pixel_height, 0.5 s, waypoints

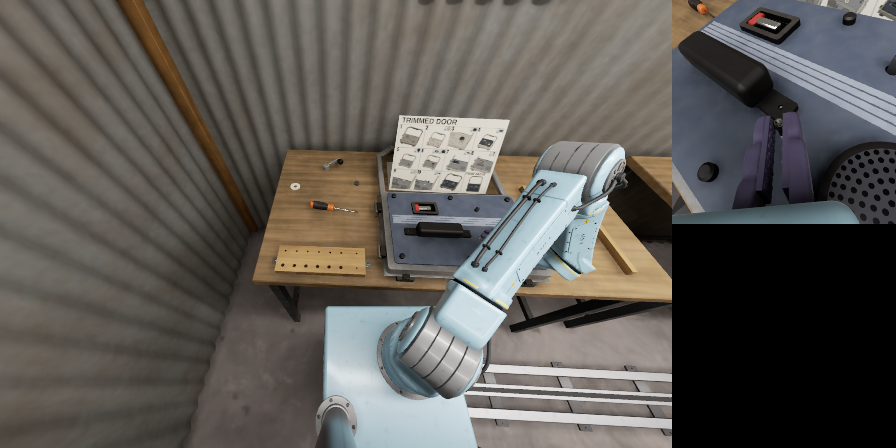R 494 618 392, -63 37 68, 73 0 68, 8. Base. Head 0 55. Camera 741, 0 82 57, 100 0 0

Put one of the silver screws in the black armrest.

R483232122500500500493 B500500500
